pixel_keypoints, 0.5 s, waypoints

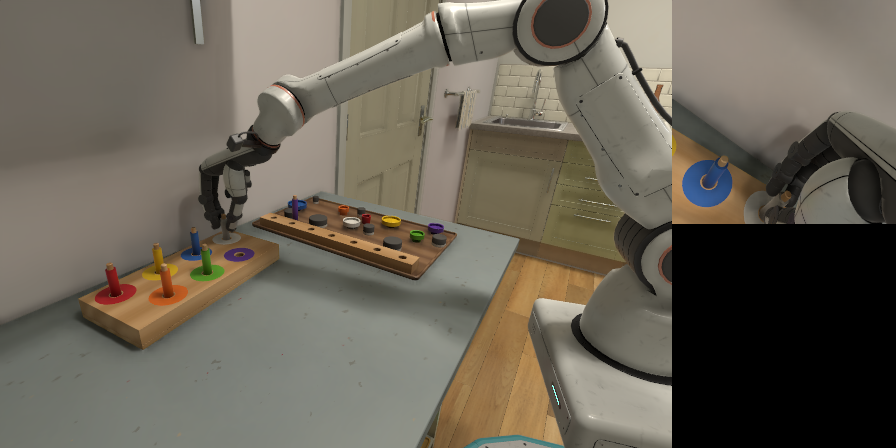R -237 -7 803, -10 91 40, -85 -29 44, 9, tips 22 52 177, 34 83 178, 9 82 178, -14 61 79, -31 59 72. Base. Camera 1248, 3 -92 -39

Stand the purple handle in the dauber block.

R401395525412479518394471530t500489499i500509500m500511500r500497512l501497510 B500500500
